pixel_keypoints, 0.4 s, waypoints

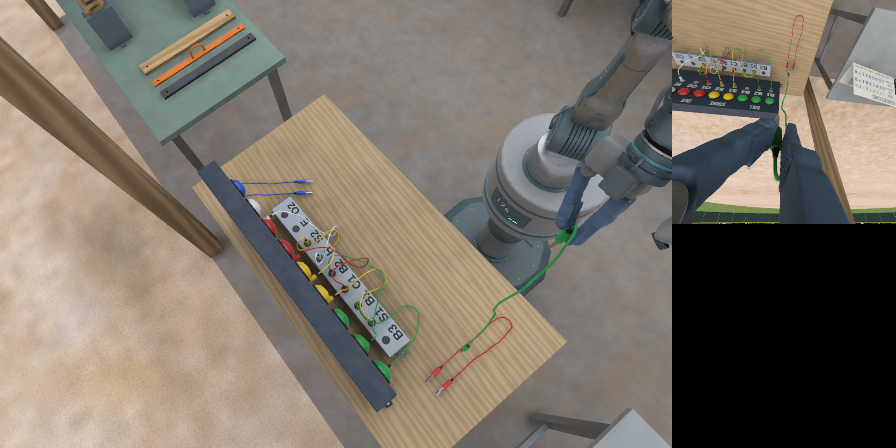R 367 16 664, -27 66 70, 50 72 -48, 11. Base. Camera 1382, -9 -35 -93

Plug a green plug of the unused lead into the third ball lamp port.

R794428500731507496740521504 B500500500
